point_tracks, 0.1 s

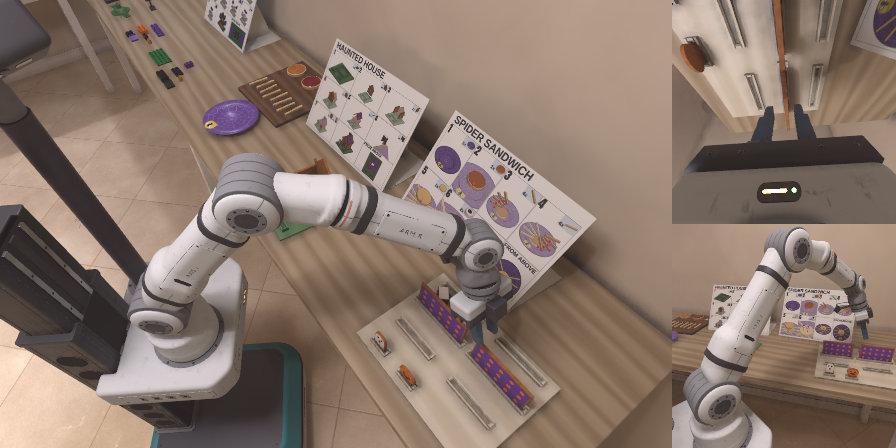R 290 211 807, 26 79 55, 82 -48 30, 28. Base. Camera 912, -5 -62 -78
0: (479.5, 287.8, 0.741)
1: (475.1, 338.3, 0.800)
2: (492.7, 324.4, 0.815)
base: (0.000, 0.000, 0.000)

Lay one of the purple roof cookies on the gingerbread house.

0: (494.0, 301.2, 0.736)
1: (488.6, 352.4, 0.792)
2: (506.0, 338.3, 0.807)
